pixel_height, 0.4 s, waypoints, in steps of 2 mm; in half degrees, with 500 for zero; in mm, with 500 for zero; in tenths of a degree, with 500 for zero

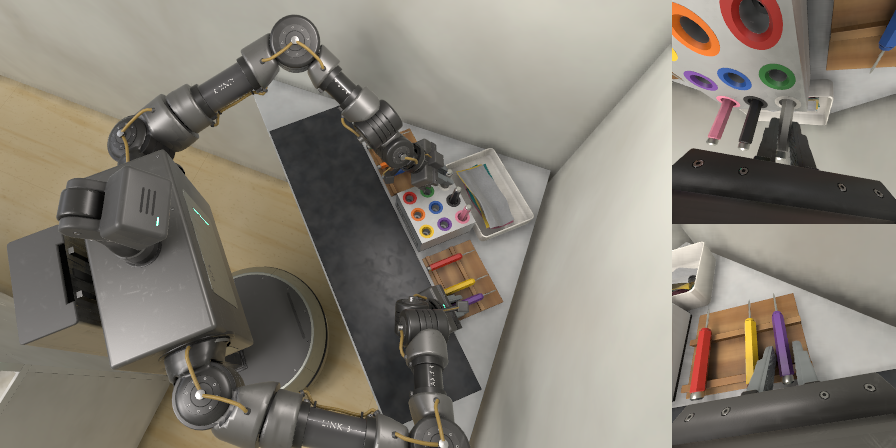R 246 1131 205, 66 71 26, 37 -1 -93, 25. L 227 1039 513, 71 71 -2, 3 0 100, 16. Base. Camera 1969, -5 93 35, 100 6 0

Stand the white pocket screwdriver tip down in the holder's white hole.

R459304419 L446177463500500500494 B500500500
